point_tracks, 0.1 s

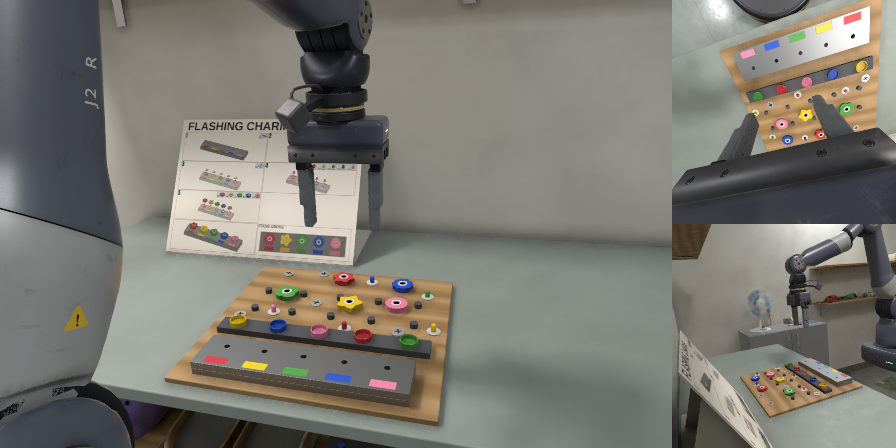R 7 -8 588, 5 93 35, -96 -5 26, 71. Base. Camera 417, -5 -93 -36
0: (336.5, 117.8, 0.545)
1: (377.2, 218.0, 0.576)
2: (306.1, 214.5, 0.600)
base: (0.000, 0.000, 0.000)

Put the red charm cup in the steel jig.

0: (345.5, 151.3, 0.570)
1: (370.5, 244.5, 0.606)
2: (329.2, 242.0, 0.620)
